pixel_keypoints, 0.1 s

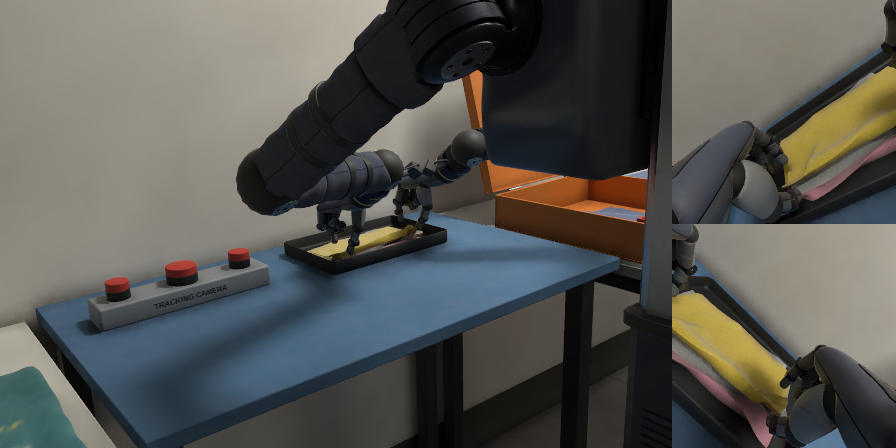R 161 -9 1467, -9 89 44, -72 -36 59, 20, tips 15 23 124, 15 71 125, 6 44 74, -10 40 66, -21 39 59. L 13 37 1347, -8 90 44, 63 38 -67, 20, tips 15 -23 125, 15 -71 125, 6 -44 75, -10 -40 66, -21 -39 60. Base. Camera 441, -6 -96 -26

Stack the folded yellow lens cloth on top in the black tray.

R587404490585486492574477489t500500500i500500500r500500500l500500500 L512432485514523484499509487t500500500i500500500m500500500r500500500l501500499
